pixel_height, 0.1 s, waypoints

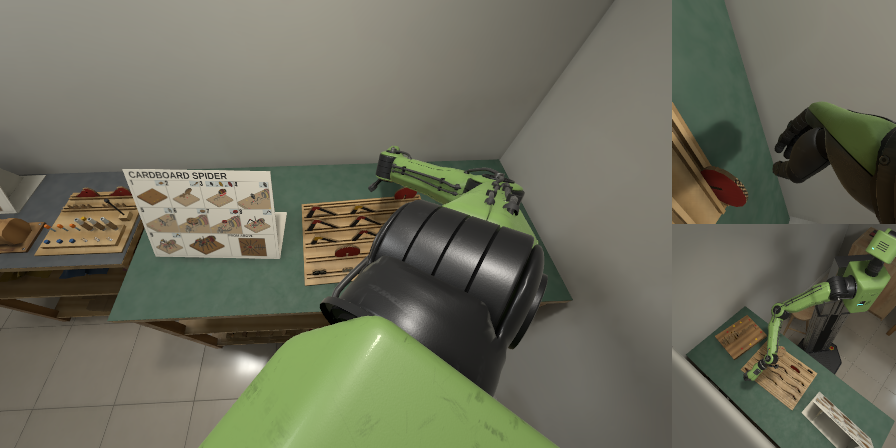R 223 667 642, 61 76 21, -29 -3 96, 12, tips 15 33 124, 23 60 125, 6 60 125, -10 40 65. Base. Head -52 58. Camera 806, 0 85 53, 100 0 0

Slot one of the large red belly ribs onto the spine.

R399168139500499500499t500500500i500500500m500500500r500500500 B500500500 E500500
